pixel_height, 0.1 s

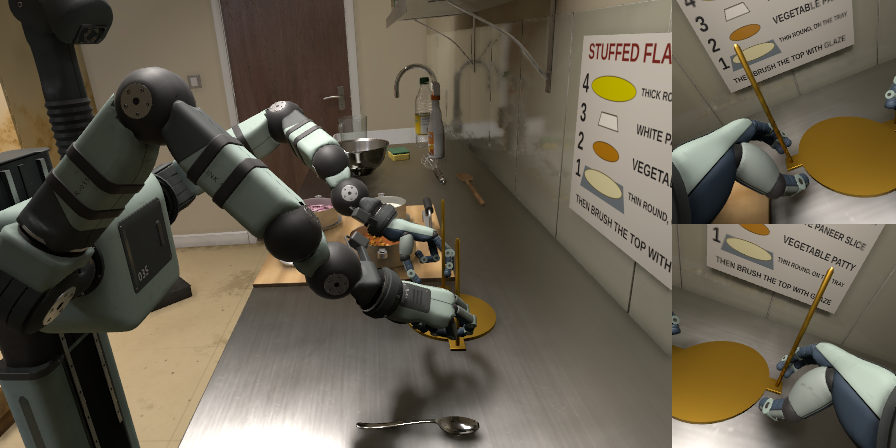R 118 385 589, 29 85 44, 93 -15 -33, 40, tips 13 13 104, 20 66 105, 5 66 105, -8 34 56. L 133 385 749, 20 85 -49, -98 16 -12, 40, tips 13 -13 104, 20 -66 105, 5 -66 105, -8 -34 56. Base. Camera 418, -3 35 94, 100 9 0

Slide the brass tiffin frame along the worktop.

R428325035500500500499t500499500i500499500m501499500r500500500 L420274034500500500499t500501500i500500500m500501500r501500500
